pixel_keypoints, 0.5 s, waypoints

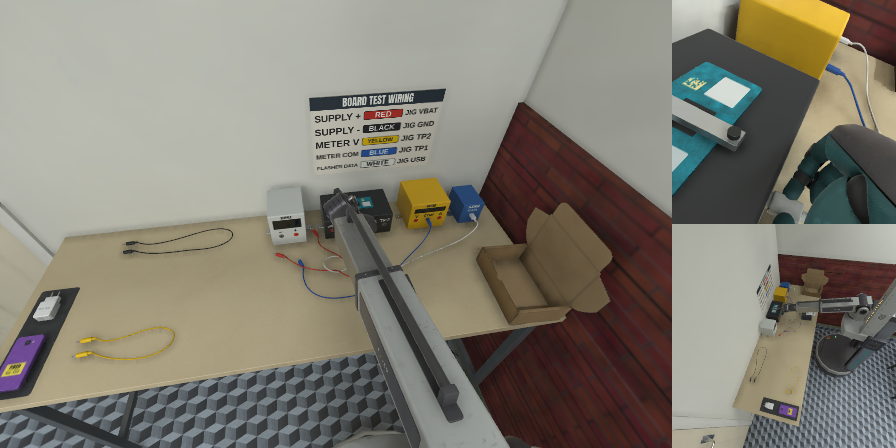R 81 30 1104, -17 46 87, 98 -2 20, 0, tips 16 36 104, 19 60 104, 7 33 70, -8 29 64, -17 31 56. Base. Head 0 46. Camera 849, 0 -70 -72

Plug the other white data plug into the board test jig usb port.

R530485506518509505524509505t505522485i505479485m500500500r499500498l501500501 B500500500 E499500
